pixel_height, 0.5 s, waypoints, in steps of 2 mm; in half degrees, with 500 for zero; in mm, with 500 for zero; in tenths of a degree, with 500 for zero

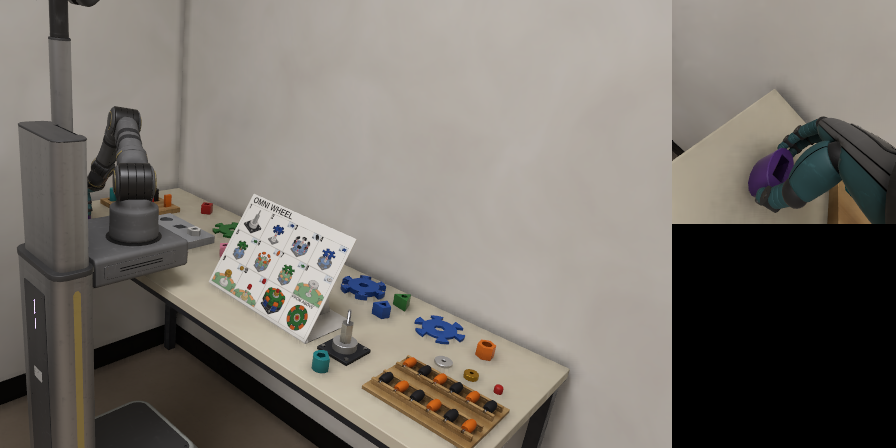R -822 763 1986, 0 100 0, -76 0 65, 47, tips 12 9 105, 18 68 106, 3 68 106. Base. Camera 1597, 4 33 94, 99 -13 0

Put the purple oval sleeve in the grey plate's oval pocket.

R086205424500501500483t502524496i500484498m500491499 B500500500
